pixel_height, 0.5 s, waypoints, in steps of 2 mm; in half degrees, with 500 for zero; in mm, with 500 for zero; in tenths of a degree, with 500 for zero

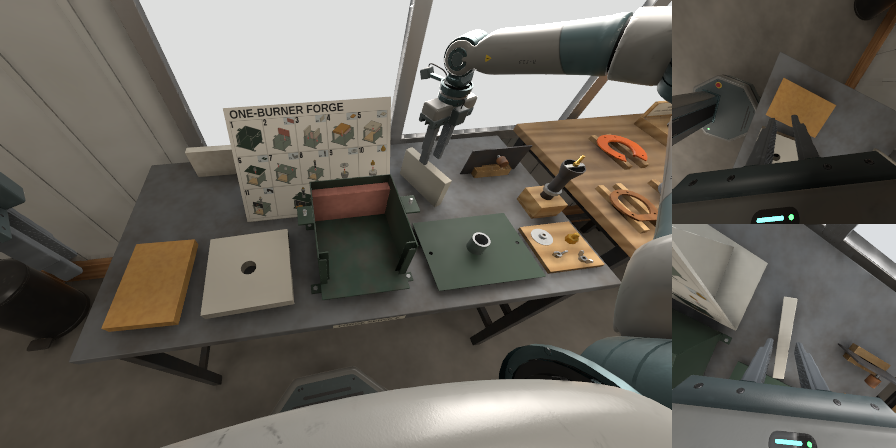R 269 480 597, 1 100 0, 87 0 49, 41. L -421 364 197, 0 100 1, -66 0 75, 29. Base. Camera 1349, 0 80 60, 100 0 0

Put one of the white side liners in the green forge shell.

R427166416500500500500 L064262492
